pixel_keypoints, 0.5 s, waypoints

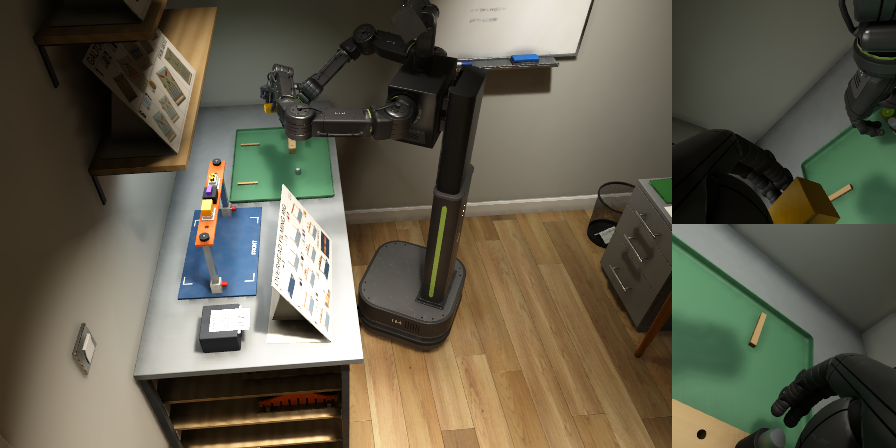R -190 -414 2329, 2 72 69, -98 -12 15, 36, tips 13 15 105, 20 63 105, 5 64 105, -8 33 55, -18 33 50. L -249 -450 2109, -21 76 61, 36 64 -68, 25, tips 13 -19 105, 20 -56 106, 6 -57 105, -9 -35 47, -18 -35 43. Base. Camera 1386, -2 -72 -69

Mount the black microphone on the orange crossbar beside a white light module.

R452321505459358505450357504t500510500i500489500m500490500r500500499l500500500 L439280500435327502434320498t501488497i499507498m500505499r500500500l500500500 B500500500
